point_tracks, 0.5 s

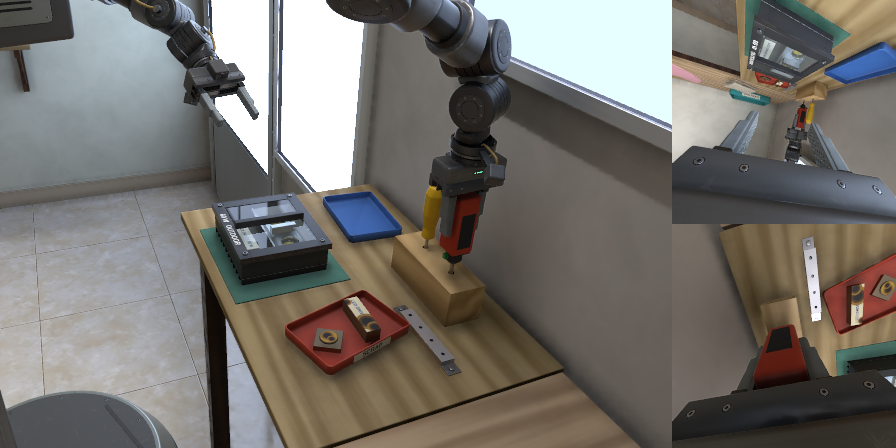R 202 1 1002, -4 86 51, -91 18 -38, 42. L -197 -213 1208, 52 78 -34, 78 -27 56, 70. Base. Camera 658, 6 -86 -50
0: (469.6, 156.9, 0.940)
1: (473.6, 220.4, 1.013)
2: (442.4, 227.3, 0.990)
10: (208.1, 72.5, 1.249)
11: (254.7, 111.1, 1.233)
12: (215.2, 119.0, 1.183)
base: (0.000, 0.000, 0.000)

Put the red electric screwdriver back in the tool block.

0: (469.0, 156.6, 0.940)
1: (477.6, 219.1, 1.017)
2: (436.9, 228.0, 0.987)
10: (208.0, 72.5, 1.249)
11: (254.6, 111.1, 1.233)
12: (215.0, 119.0, 1.183)
